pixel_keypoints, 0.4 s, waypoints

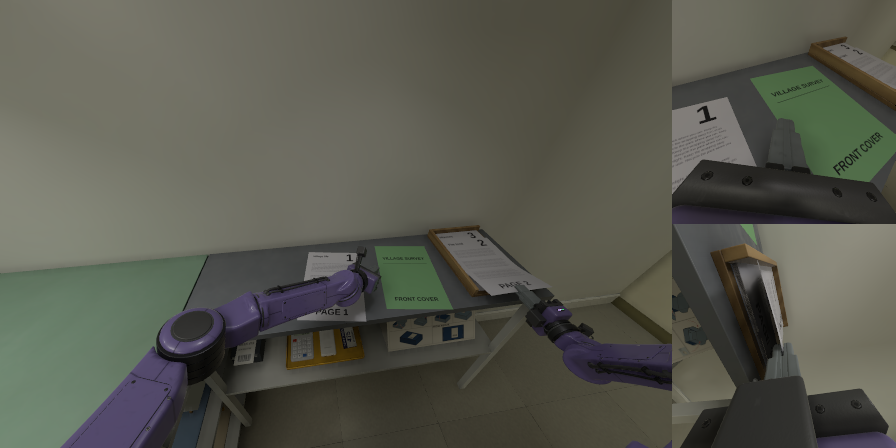R 578 207 700, -8 -54 84, -1 -84 -54, 2. L 132 158 761, 54 -4 84, 80 36 -49, 0. Base. Camera 1509, 0 -81 -59

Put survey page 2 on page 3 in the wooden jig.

R717656505681605501683601508 L522581502540570501535566501 B500500499
